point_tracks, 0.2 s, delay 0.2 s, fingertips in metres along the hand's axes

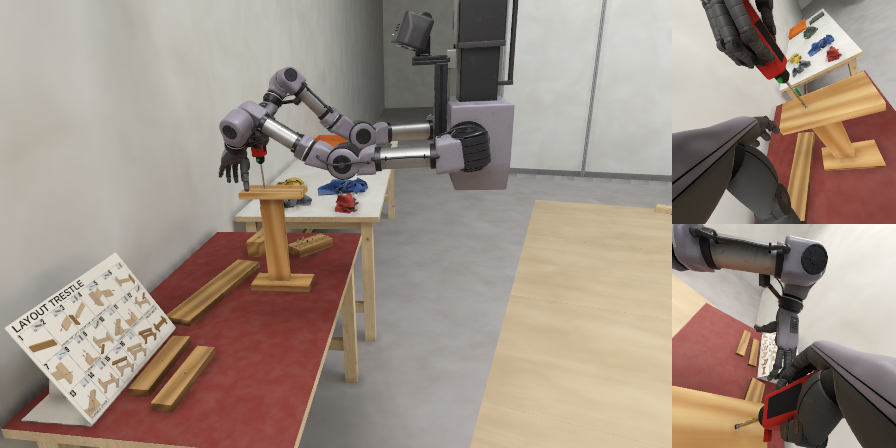R -246 -265 1564, -9 93 37, -55 26 -79, 32, tips -3 21 122, 22 65 124, 5 71 125, -14 78 122, -32 67 109. L -289 -115 1458, 5 96 28, 33 25 -91, 96, tips 15 32 111, 28 -125 111, 5 -126 112, -18 -125 109, -44 -119 89. Base. Camera 801, -6 -94 -34
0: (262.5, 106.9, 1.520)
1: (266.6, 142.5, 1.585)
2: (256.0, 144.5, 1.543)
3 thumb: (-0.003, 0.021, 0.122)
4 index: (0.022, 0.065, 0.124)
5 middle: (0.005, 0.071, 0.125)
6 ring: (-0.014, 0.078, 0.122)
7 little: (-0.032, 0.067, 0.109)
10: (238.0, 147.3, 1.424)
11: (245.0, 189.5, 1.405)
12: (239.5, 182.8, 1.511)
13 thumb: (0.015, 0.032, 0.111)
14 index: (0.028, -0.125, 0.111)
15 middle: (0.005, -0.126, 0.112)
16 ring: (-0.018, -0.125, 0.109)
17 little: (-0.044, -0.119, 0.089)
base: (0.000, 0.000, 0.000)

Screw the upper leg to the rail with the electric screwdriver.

0: (262.2, 111.6, 1.525)
1: (264.8, 147.2, 1.584)
2: (257.4, 148.7, 1.555)
3 thumb: (0.012, 0.067, 0.104)
4 index: (0.021, 0.046, 0.117)
5 middle: (0.006, 0.055, 0.117)
6 ring: (-0.013, 0.069, 0.120)
7 little: (-0.034, 0.067, 0.109)
10: (238.1, 147.4, 1.424)
11: (245.0, 189.6, 1.405)
12: (239.6, 182.9, 1.511)
16 ring: (-0.018, -0.126, 0.108)
17 little: (-0.044, -0.120, 0.088)
